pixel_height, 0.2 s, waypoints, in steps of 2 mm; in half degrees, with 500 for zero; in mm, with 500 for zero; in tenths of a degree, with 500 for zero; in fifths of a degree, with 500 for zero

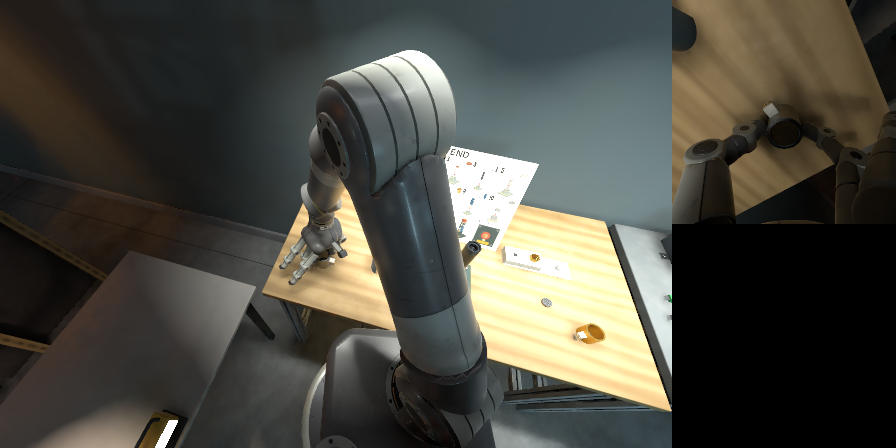R -41 758 414, -3 100 -1, -83 -3 -56, 47, tips 0 -37 176, 30 125 157, 0 33 178, -30 124 158. Base. Head 4 55. Camera 1606, 0 82 58, 100 0 0

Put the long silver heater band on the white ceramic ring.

R322255424500500500494t500505500i500500500m500500501r500501499 B500500500
